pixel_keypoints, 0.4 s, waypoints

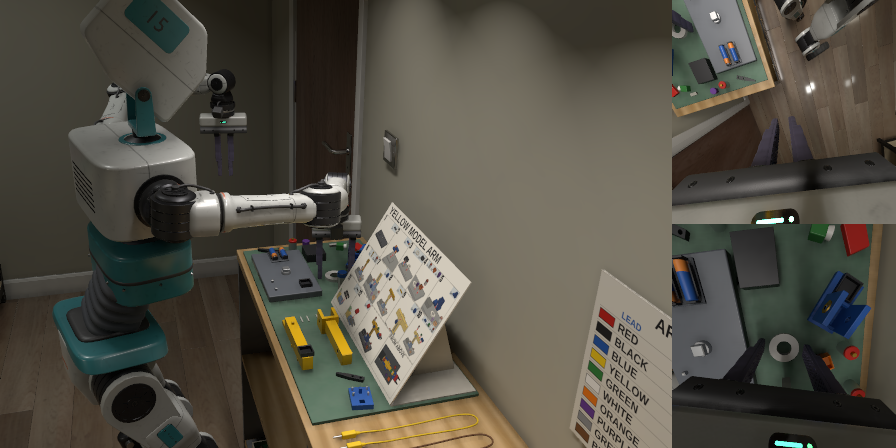R -3 135 1887, -3 91 41, 100 1 4, 70. L -320 -154 2011, -3 91 40, -99 3 -14, 18. Base. Camera 1706, 3 -91 -40

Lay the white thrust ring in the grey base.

R499512500487572500509571499 L388360500 B500500500
